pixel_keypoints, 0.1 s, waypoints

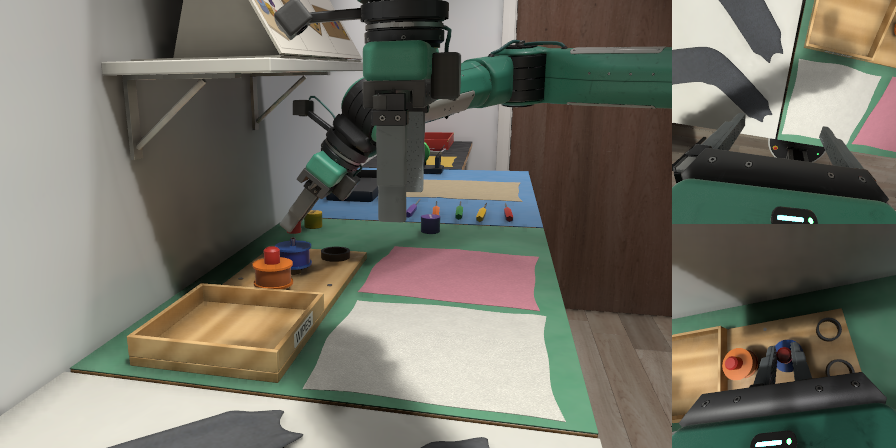R -66 -6 916, -57 75 34, 26 -23 94, 21. L 58 -28 515, 2 97 24, 24 -24 94, 110. Base. Camera 313, -2 -97 -24

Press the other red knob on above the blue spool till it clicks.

R501401501454494512458490491 L567232500575430500554474499 B500501500
